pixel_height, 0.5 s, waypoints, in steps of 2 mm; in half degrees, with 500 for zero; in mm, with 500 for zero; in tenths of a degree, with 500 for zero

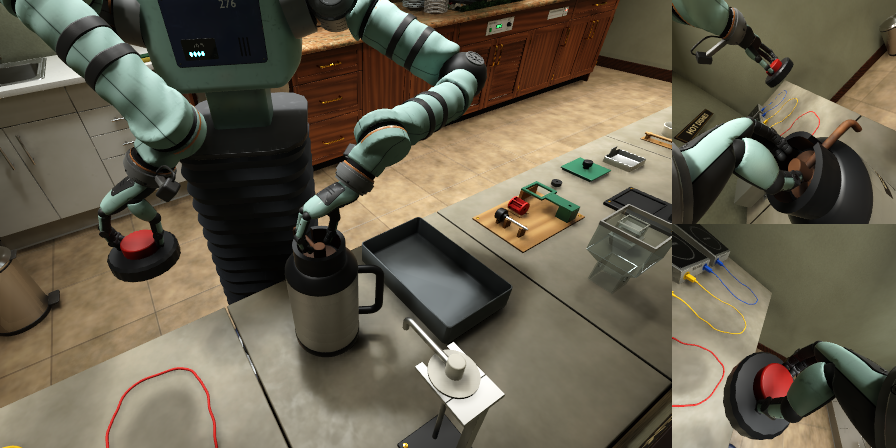R -320 365 426, -1 100 0, -99 -1 -12, 44, tips 19 11 105, 17 69 105, 3 66 105. L -51 421 472, -12 99 -8, 85 14 51, 25, tips 12 -21 104, 17 -58 105, 4 -58 105. Base. Camera 1453, -3 63 78, 100 5 0

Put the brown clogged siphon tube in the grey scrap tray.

R139239544500500500485t500544483i500471492m501485496 L317245511500500500494t500496500i500504500m500504500 B500500500
